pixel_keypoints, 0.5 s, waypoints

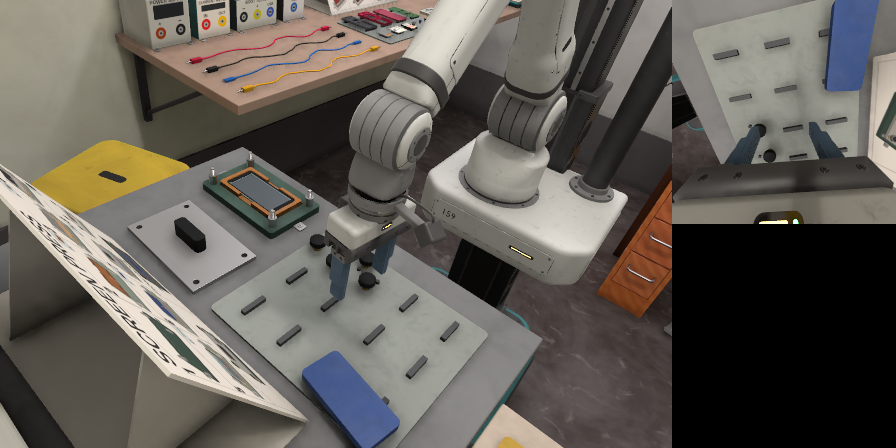R 32 71 655, -11 76 64, -74 37 -57, 70. Camera 544, 11 -77 -63

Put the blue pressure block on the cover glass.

R551637304560709333502770322
